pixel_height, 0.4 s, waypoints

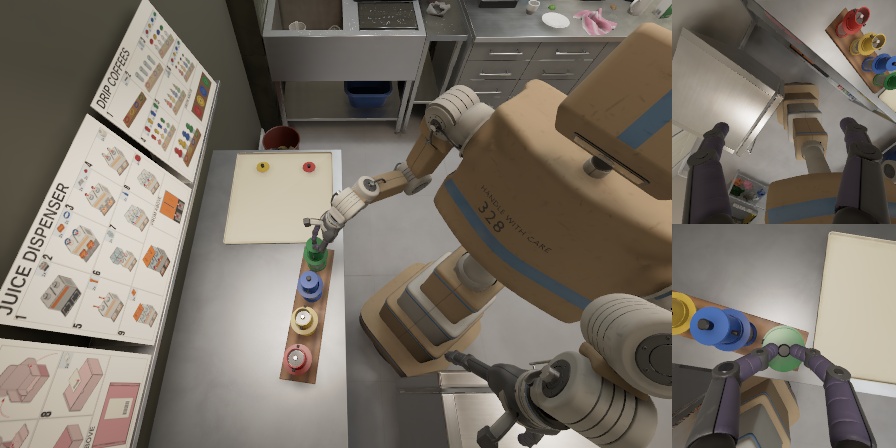R -66 929 422, -42 91 -6, -13 0 99, 11, tips 0 -14 146, 0 14 147. L 241 575 -8, 0 100 0, -62 0 79, 126, tips 0 75 146, 0 -74 147. Base. Camera 1134, 0 89 46, 100 0 0

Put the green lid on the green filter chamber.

R314242197500500500489t500506498i500491497 L486395559 B500500500
